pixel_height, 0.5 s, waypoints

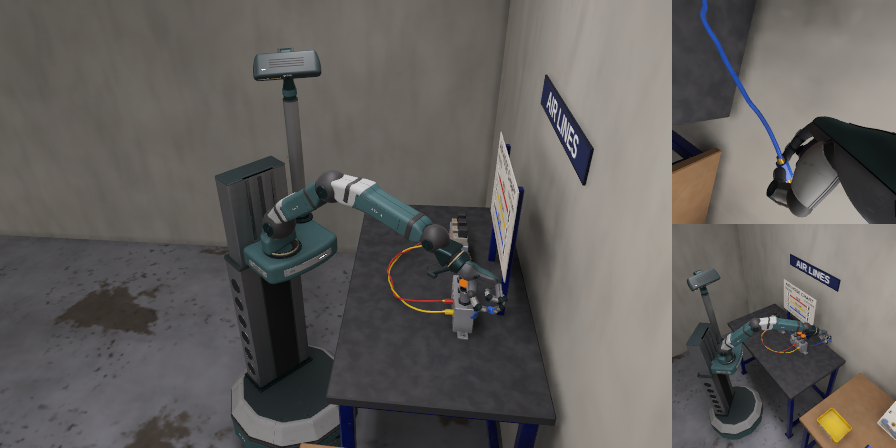R 351 902 988, 10 50 -86, 97 14 19, 4, tips 19 32 107, 19 59 108, 6 44 63. Base. Camera 1190, -3 53 85, 100 5 0

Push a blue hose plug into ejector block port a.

R480250487448487509496t500507496i501492495m500500500
